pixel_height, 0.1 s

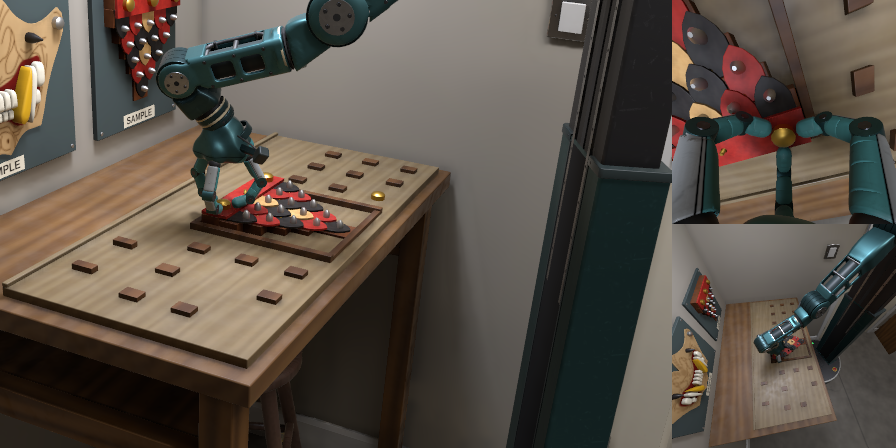R -154 555 1335, 0 100 0, -95 0 -30, 32, tips 0 -24 136, 21 12 136, -21 12 136. Base. Camera 601, 3 39 92, 100 -7 0

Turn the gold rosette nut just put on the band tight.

R221208045500445501501t500500500i499500500m500500499
